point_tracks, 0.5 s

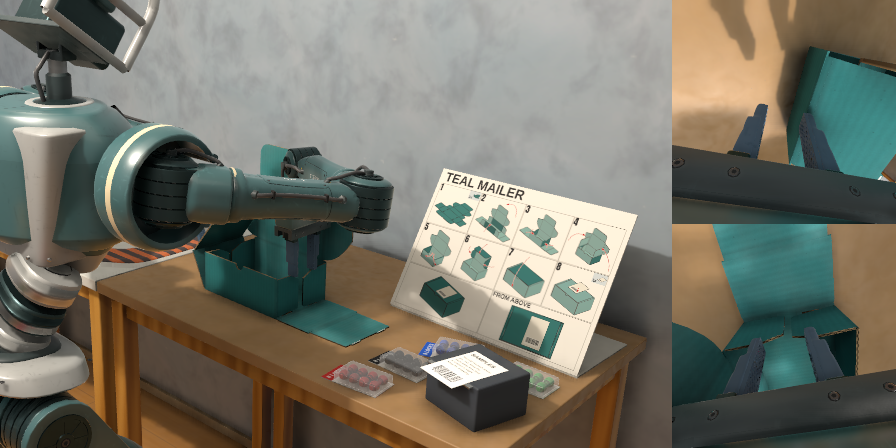R -66 83 1672, -2 95 32, -65 23 -72, 44. L -274 32 1845, 32 95 -2, 67 -24 -70, 36. Base. Camera 684, 4 -95 -31
0: (302.1, 207.3, 1.633)
1: (312.5, 261.2, 1.695)
2: (290.5, 269.9, 1.649)
10: (191.2, 185.4, 1.847)
11: (216.0, 234.9, 1.826)
12: (201.4, 240.7, 1.865)
base: (0.000, 0.000, 0.000)

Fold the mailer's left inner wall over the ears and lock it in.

0: (302.5, 211.6, 1.636)
1: (312.6, 265.5, 1.697)
2: (290.6, 274.1, 1.650)
10: (196.5, 187.2, 1.837)
11: (227.6, 229.7, 1.797)
12: (214.8, 241.2, 1.835)
